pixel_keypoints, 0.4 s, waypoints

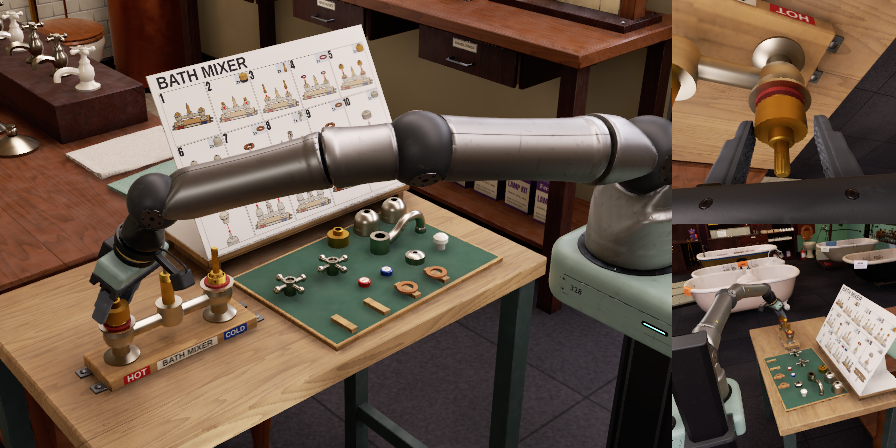R -335 122 1375, -40 68 61, -46 42 -78, 48. Base. Camera 1680, -1 -88 -47

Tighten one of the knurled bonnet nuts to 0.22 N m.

R309519529277602503280637499 B500500500
